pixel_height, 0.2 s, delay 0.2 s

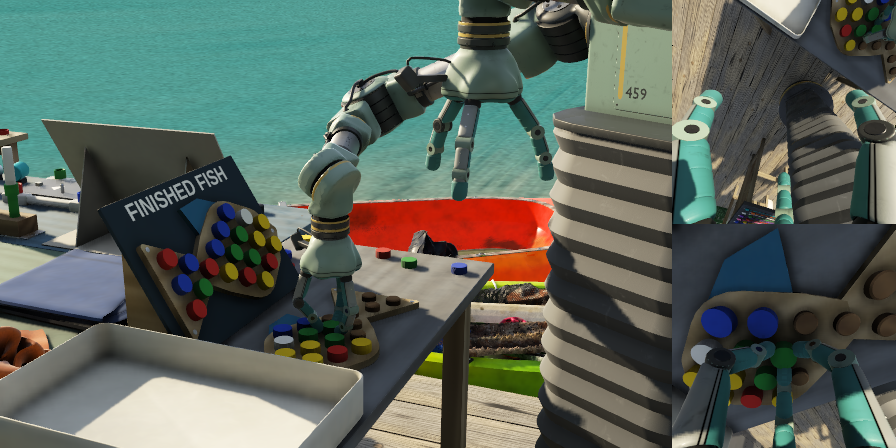R -13 571 1304, 0 100 1, 99 0 13, 23, tips 0 -20 145, 16 10 146, -17 10 146. L 169 261 1040, 0 100 0, -58 0 81, 142, tips 0 82 147, 71 -41 147, -71 -41 147. Base. Camera 601, 0 30 95, 100 1 0

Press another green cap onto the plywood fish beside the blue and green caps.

R332334009500500500485t500522487i471484480m528483481 L480171341 B500500500
